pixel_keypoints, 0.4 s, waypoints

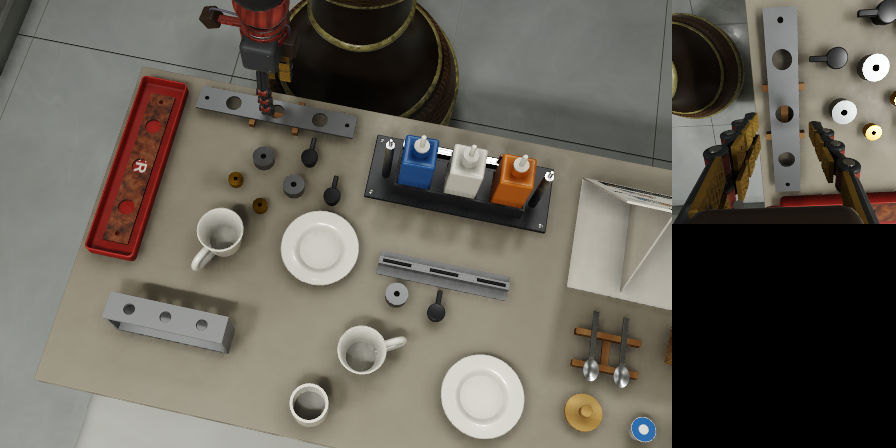R -102 -218 1283, -1 35 94, -21 91 -34, 55. Camera 1221, 0 -34 -94

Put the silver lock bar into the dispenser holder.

R435268544445295540434353541
